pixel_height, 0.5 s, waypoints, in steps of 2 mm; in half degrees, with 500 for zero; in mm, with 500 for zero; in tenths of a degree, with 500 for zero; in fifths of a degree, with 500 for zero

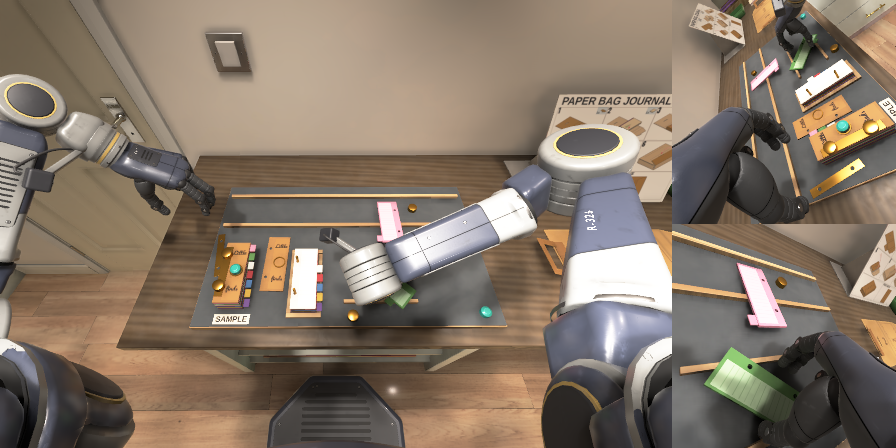R 110 542 254, 0 100 0, 66 0 75, 65, tips 15 7 124, 24 86 125, 6 87 125, -10 40 66, -21 39 59. L -294 410 333, 0 100 0, -100 0 -9, 63, tips 15 -8 124, 24 -86 125, 7 -86 125, -10 -41 66, -21 -39 59. Base. Head 0 54. Camera 1479, 0 81 58, 100 0 0

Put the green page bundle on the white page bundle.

R383277458500501500501t500500500i500500500m500500500r500500499l501500500 L185207535500500500501t500499500i500500500m500500500r500500499l500500500 B500500500
